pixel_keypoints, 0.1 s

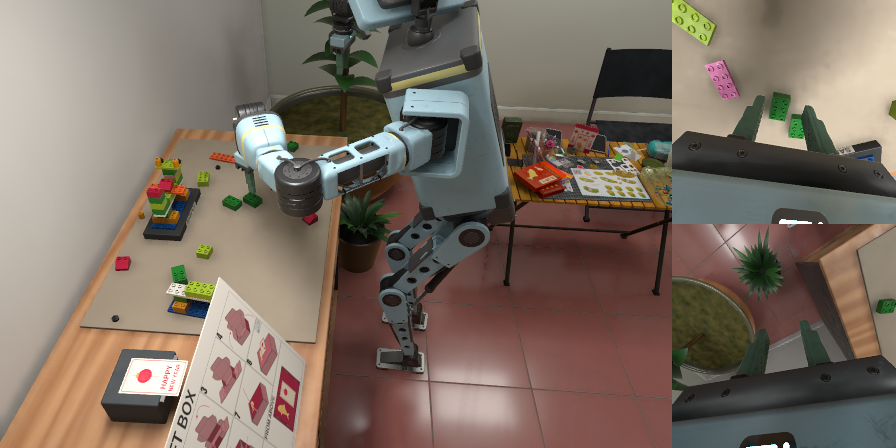R 22 -523 1682, -1 73 68, -37 63 -68, 39. L -211 -112 1389, -1 73 68, -61 54 -59, 47. Base. Camera 963, 1 -73 -68

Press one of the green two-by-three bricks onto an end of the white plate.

R506213500509260500502271500 L411390523408451522423434522
